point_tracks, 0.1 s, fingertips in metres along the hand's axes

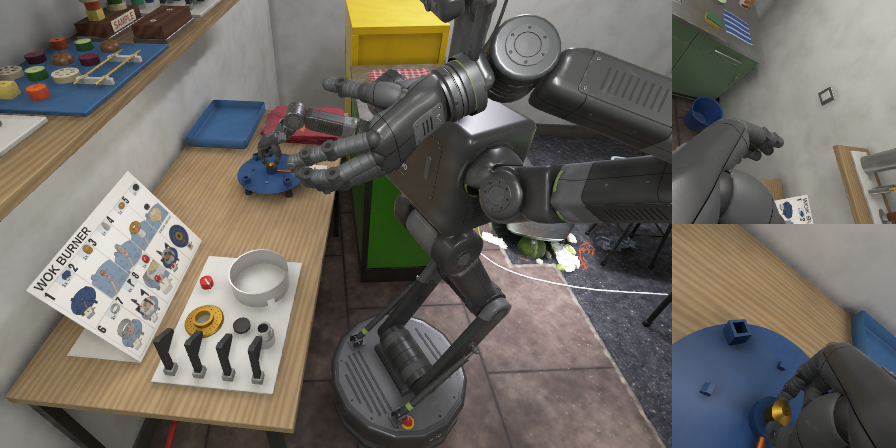R -238 -219 1454, 1 73 68, -98 -13 15, 7, tips 15 31 124, 15 63 125, 6 44 65, -10 41 57, -21 41 52. L -22 -113 445, -91 -12 39, 29 -87 40, 96, tips 15 12 123, 21 -106 124, 4 -106 125, -13 -107 122, -28 -104 102. Base. Camera 901, -1 -74 -68
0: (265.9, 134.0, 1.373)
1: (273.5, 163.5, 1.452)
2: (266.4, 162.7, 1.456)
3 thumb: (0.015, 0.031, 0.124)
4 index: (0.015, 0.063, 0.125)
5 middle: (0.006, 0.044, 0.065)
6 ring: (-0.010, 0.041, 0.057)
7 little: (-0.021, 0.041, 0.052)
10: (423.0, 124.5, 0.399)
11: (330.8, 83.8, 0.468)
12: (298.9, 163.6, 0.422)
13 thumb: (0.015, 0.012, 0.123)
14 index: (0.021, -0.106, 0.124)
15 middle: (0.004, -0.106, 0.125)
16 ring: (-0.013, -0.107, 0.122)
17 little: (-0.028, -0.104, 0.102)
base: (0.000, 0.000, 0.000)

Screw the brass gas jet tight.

0: (265.7, 134.0, 1.374)
1: (271.6, 164.2, 1.450)
2: (268.0, 162.1, 1.460)
3 thumb: (0.017, 0.055, 0.115)
4 index: (0.019, 0.039, 0.116)
5 middle: (0.006, 0.045, 0.063)
6 ring: (-0.011, 0.042, 0.057)
7 little: (-0.021, 0.041, 0.051)
10: (423.0, 124.4, 0.399)
11: (330.8, 83.7, 0.468)
12: (298.9, 163.5, 0.422)
